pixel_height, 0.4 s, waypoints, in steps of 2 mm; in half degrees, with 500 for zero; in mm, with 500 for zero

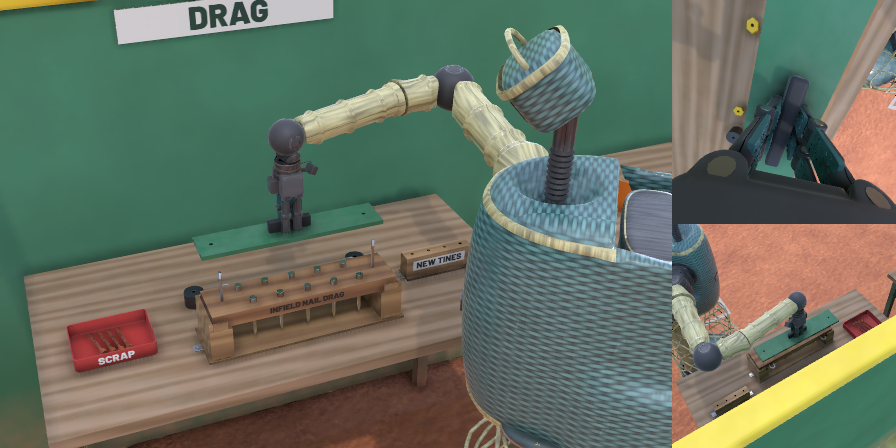R -119 1084 1850, 0 100 0, 36 0 -93, 18. Camera 2116, 0 51 86, 100 0 0

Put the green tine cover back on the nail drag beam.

R297237509499499500482
